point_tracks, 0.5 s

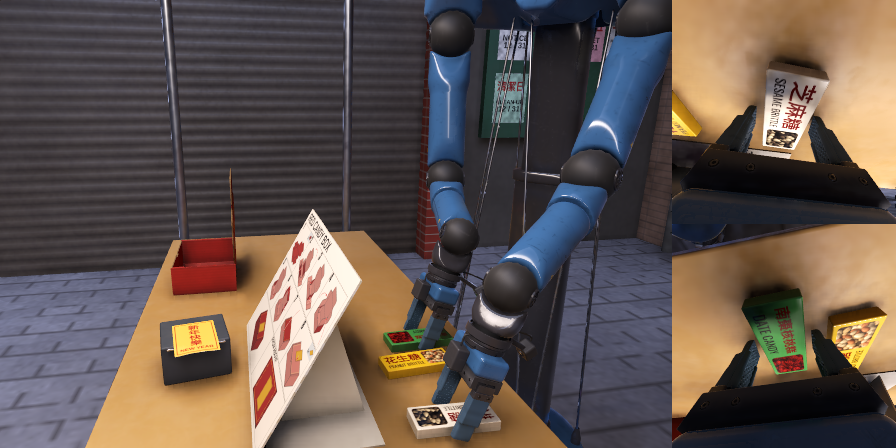R 173 232 1012, -34 93 17, 22 25 -94, 74. L 182 299 763, -34 92 20, 15 26 -95, 74. Base. Camera 502, 1 -97 -26
0: (439.1, 282.0, 0.992)
1: (409.4, 323.9, 1.057)
2: (426.8, 345.0, 0.968)
10: (481.3, 346.7, 0.739)
11: (462.6, 433.0, 0.718)
12: (440.0, 395.0, 0.808)
base: (0.000, 0.000, 0.000)

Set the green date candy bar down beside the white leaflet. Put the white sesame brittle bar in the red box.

0: (439.1, 281.7, 0.992)
1: (410.1, 324.5, 1.053)
2: (426.0, 343.8, 0.972)
10: (481.3, 346.3, 0.739)
11: (461.6, 431.1, 0.721)
12: (440.8, 396.0, 0.804)
